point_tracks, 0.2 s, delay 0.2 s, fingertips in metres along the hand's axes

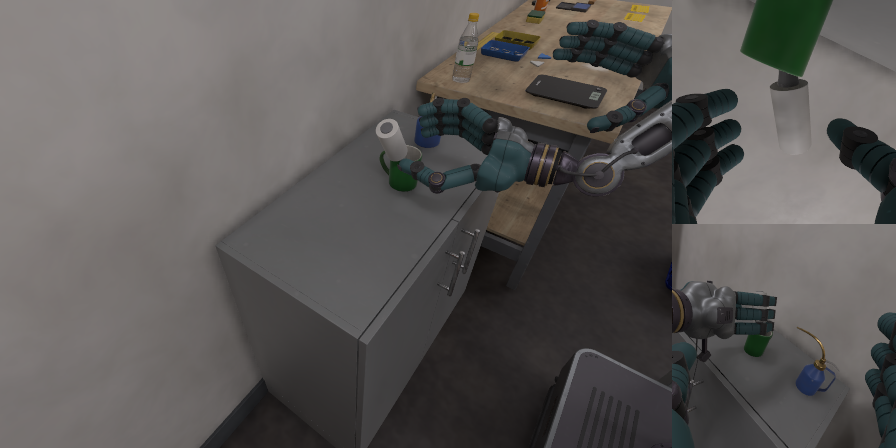R 554 -320 844, -100 6 8, -2 -92 39, 202, tips 0 -119 232, 37 116 235, 0 116 235, -37 116 235. L 195 -185 873, -85 -26 45, -43 84 -33, 100, tips 0 65 232, 37 -63 234, 0 -63 234, -37 -63 235. Camera 636, -3 -72 -69
0: (641.7, 74.4, 0.834)
1: (598.9, 120.0, 0.801)
2: (571.4, 42.3, 0.887)
3 thumb: (0.000, -0.119, 0.232)
4 index: (0.037, 0.116, 0.235)
5 middle: (0.000, 0.116, 0.235)
6 ring: (-0.037, 0.116, 0.235)
10: (472.9, 152.1, 0.819)
11: (410.2, 163.3, 0.854)
12: (429.1, 123.0, 0.893)
13 thumb: (0.000, 0.065, 0.232)
14 index: (0.037, -0.063, 0.234)
15 middle: (0.000, -0.063, 0.234)
16 ring: (-0.037, -0.063, 0.235)

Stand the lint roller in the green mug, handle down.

0: (641.8, 74.4, 0.834)
1: (599.0, 120.0, 0.801)
2: (571.6, 42.2, 0.886)
10: (503.1, 151.2, 0.784)
11: (436.2, 163.6, 0.817)
12: (455.2, 120.2, 0.858)
13 thumb: (0.000, 0.067, 0.232)
14 index: (0.037, -0.065, 0.234)
15 middle: (0.000, -0.065, 0.234)
16 ring: (-0.037, -0.065, 0.235)
